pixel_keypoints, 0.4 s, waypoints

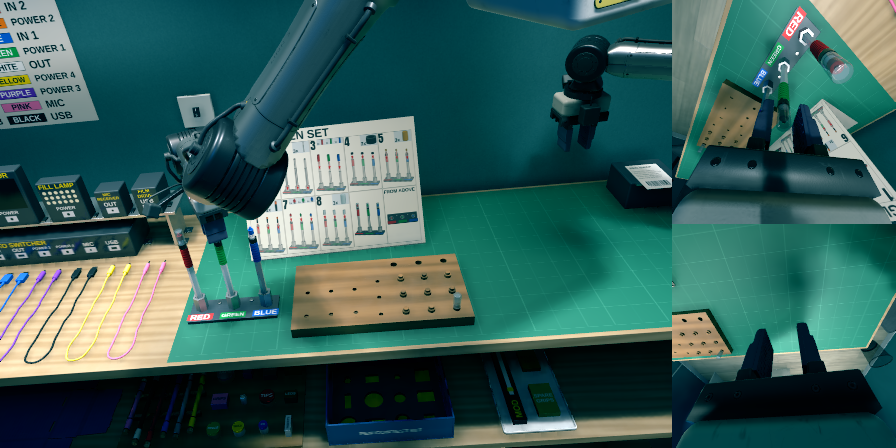R 495 -171 1098, 10 82 56, 99 -13 2, 32. L -237 13 1027, 10 82 56, -45 -47 76, 26. Base. Camera 770, -9 -82 -56

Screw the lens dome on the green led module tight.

R745293500 L364428500368507488389510512 B500500500
